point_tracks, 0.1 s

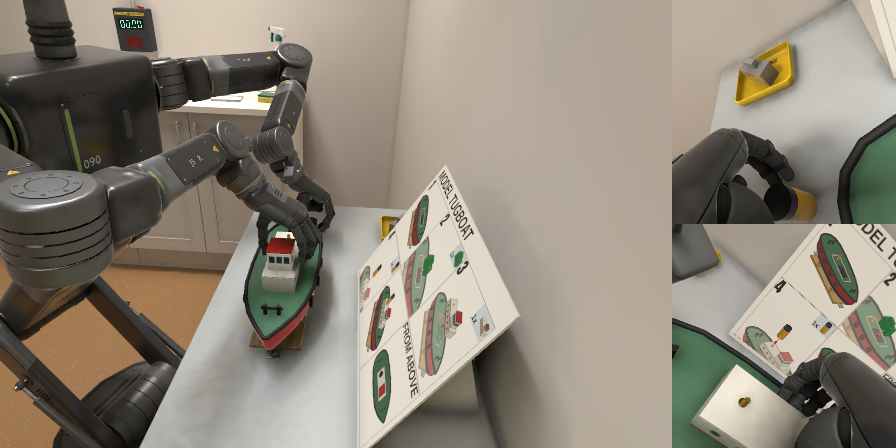R -93 48 785, -4 88 47, 100 5 -1, 56, tips 16 10 124, 21 80 125, 4 80 125, -12 80 122, -27 79 110. L -61 5 1025, -14 88 46, -94 3 -34, 42, tips 15 -18 124, 23 -74 125, 6 -74 126, -10 -41 66, -21 -39 60. Base. Camera 552, 3 -87 -49
0: (284.6, 189.6, 0.729)
1: (265.2, 247.6, 0.785)
2: (305.6, 249.8, 0.785)
3: (0.016, 0.010, 0.124)
4: (0.021, 0.080, 0.125)
5: (0.004, 0.080, 0.125)
6: (-0.012, 0.080, 0.122)
7: (-0.027, 0.079, 0.110)
10: (315.8, 179.5, 0.970)
11: (297.9, 225.5, 1.015)
12: (322.2, 224.6, 1.036)
13: (0.015, -0.018, 0.124)
14: (0.023, -0.074, 0.125)
15: (0.006, -0.074, 0.126)
16: (-0.010, -0.041, 0.066)
17: (-0.021, -0.039, 0.060)
base: (0.000, 0.000, 0.000)

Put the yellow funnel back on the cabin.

0: (283.3, 172.9, 0.708)
1: (260.5, 233.6, 0.765)
2: (307.9, 236.2, 0.764)
3: (0.016, 0.003, 0.124)
4: (0.021, 0.088, 0.125)
5: (0.004, 0.089, 0.125)
6: (-0.012, 0.089, 0.122)
7: (-0.027, 0.089, 0.110)
10: (315.8, 179.3, 0.971)
11: (299.5, 225.3, 1.017)
12: (320.6, 224.5, 1.035)
13: (0.015, -0.022, 0.124)
14: (0.023, -0.069, 0.125)
15: (0.006, -0.068, 0.126)
17: (-0.022, -0.040, 0.059)
